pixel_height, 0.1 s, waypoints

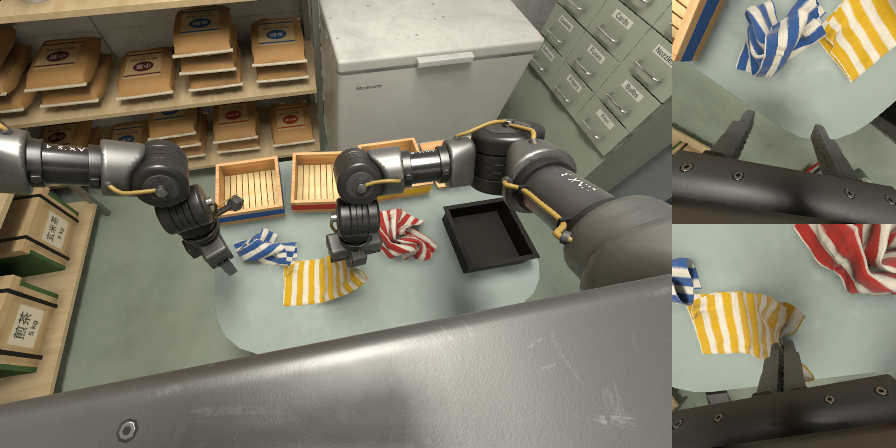R 37 688 286, -1 100 -1, 97 1 24, 3. L -259 658 283, 0 100 0, 58 0 -82, 70. Camera 808, 0 87 49, 100 0 0

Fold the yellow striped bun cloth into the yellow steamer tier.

R348250158500476499497 L223256150500500500500
